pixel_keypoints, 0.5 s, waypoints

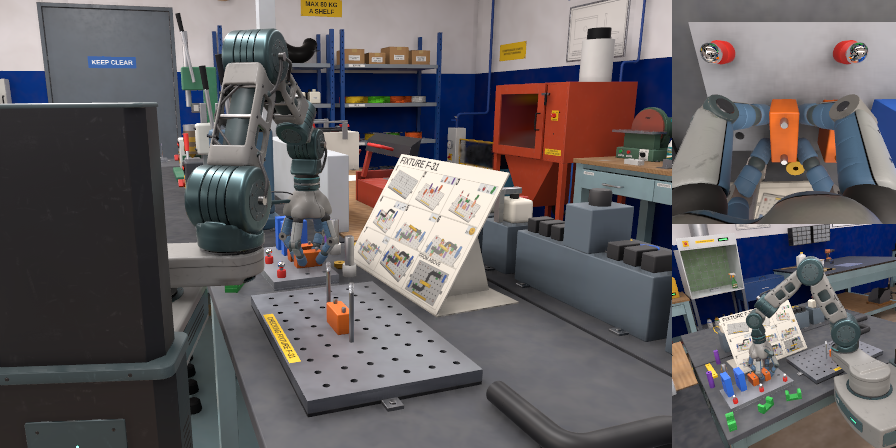R -65 75 1302, 1 98 22, 42 -20 88, 39, tips 0 -29 156, 29 0 157, 0 29 157, -29 0 157. Base. Camera 401, -1 -98 -22

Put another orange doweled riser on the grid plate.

R478454467474535472482529462t500513494i479500490m500479490r521500491
